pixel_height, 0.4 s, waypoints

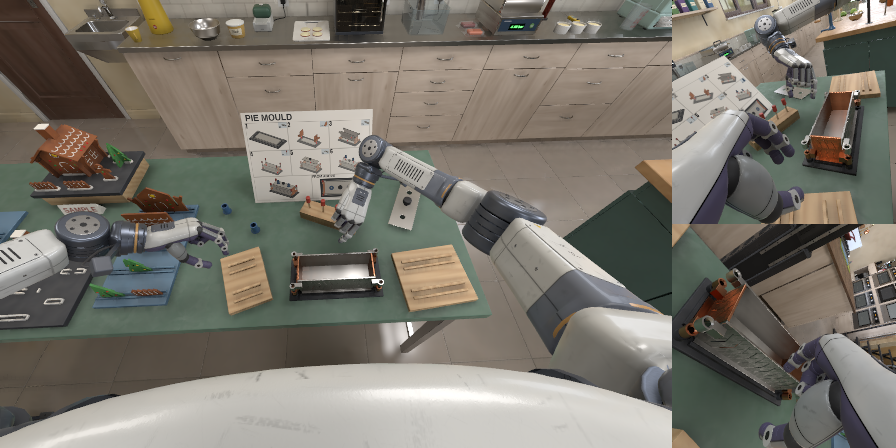R 22 600 408, -40 92 3, -15 -4 -99, 41, tips 15 10 124, 15 89 126, 6 44 75, -10 41 66, -21 39 60. L -280 526 277, 45 88 -11, -72 28 -64, 33, tips 15 -23 124, 24 -71 125, 6 -71 125, -10 -40 66, -21 -39 60. Base. Head -3 55. Camera 725, 0 82 57, 100 0 0

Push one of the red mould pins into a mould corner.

R346219123502533502488t500507500i500488500m500500500r500500499l499500500 L214255199500500500501t500500500i500500500m500499500r500500499l500500499 B500500500 E500500
